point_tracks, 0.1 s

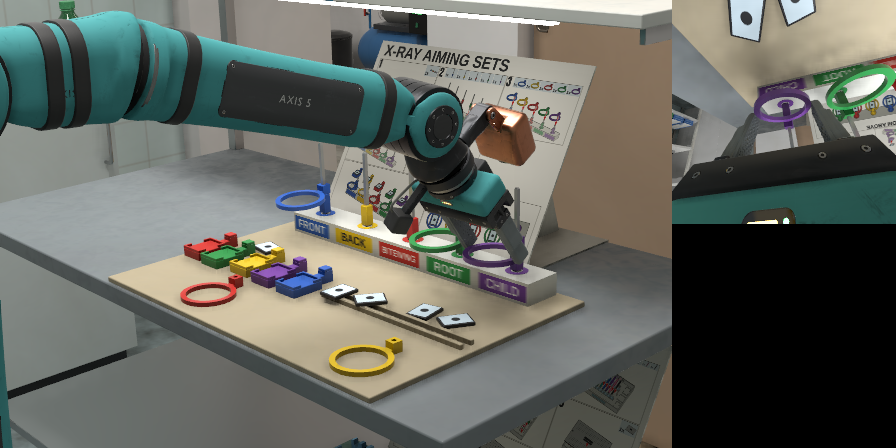R 194 26 1392, 47 65 60, -66 -20 73, 73. Camera 545, -4 -95 -31
0: (452.1, 179.3, 1.320)
1: (520.3, 252.1, 1.359)
2: (463.5, 236.0, 1.426)

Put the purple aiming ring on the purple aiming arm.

0: (452.5, 179.6, 1.320)
1: (517.9, 251.8, 1.362)
2: (466.0, 237.1, 1.423)
